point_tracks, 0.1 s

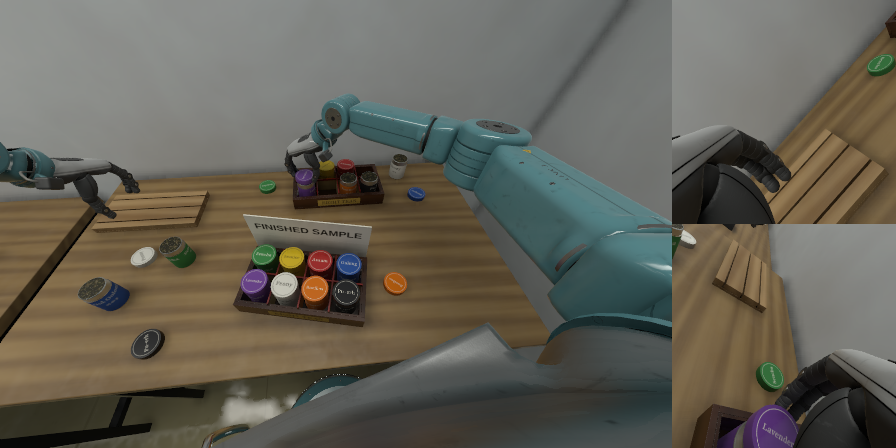R -92 -141 647, -2 60 80, -91 -34 23, 48, tips 15 14 124, 21 78 125, 4 78 125. L -500 -56 521, 0 62 78, -4 78 -62, 65, tips 15 -7 125, 22 -87 125, 4 -86 125. Base. Head -20 51. Camera 516, 0 -62 -78
0: (298.5, 136.3, 0.551)
1: (313.6, 177.6, 0.639)
2: (292.9, 170.7, 0.655)
3: (0.015, 0.014, 0.124)
4: (0.021, 0.078, 0.125)
5: (0.004, 0.078, 0.125)
10: (73.0, 154.7, 0.428)
11: (108.1, 212.8, 0.495)
12: (131.3, 186.8, 0.548)
13: (0.015, -0.007, 0.125)
14: (0.022, -0.087, 0.125)
15: (0.004, -0.086, 0.125)
base: (0.000, 0.000, 0.000)
head: (-0.352, 0.898)

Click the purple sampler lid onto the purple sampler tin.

0: (298.8, 138.7, 0.556)
1: (311.5, 178.6, 0.646)
2: (295.4, 173.2, 0.658)
3: (0.015, 0.026, 0.123)
4: (0.020, 0.071, 0.124)
5: (0.004, 0.074, 0.124)
10: (73.1, 154.6, 0.428)
11: (108.2, 212.8, 0.495)
12: (131.4, 186.7, 0.548)
